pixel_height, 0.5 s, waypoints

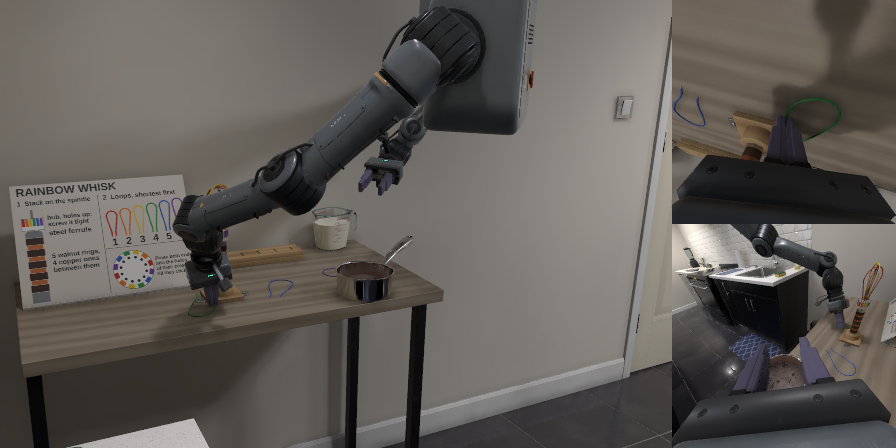R 98 362 1692, -38 29 -88, -92 -7 38, 43. L -282 592 1481, -2 88 47, -92 17 -36, 1. Base. Camera 617, 0 26 96, 100 -2 0

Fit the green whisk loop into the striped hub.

L204294050493500513499 B500500500
